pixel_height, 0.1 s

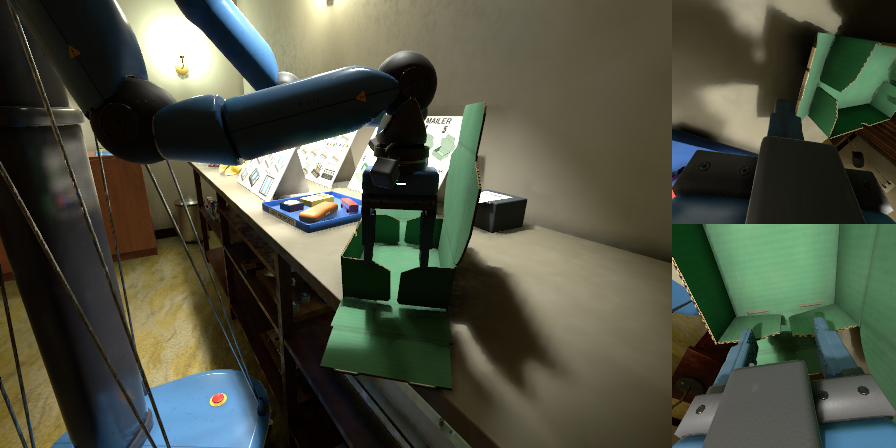R 85 190 433, 1 100 0, 98 -1 -19, 66. L 167 191 771, -11 87 -48, -20 -49 -85, 0. Base. Camera 272, 0 32 95, 100 0 0

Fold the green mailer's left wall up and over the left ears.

R393258075500500500501 L405193097510500499501 B500500500
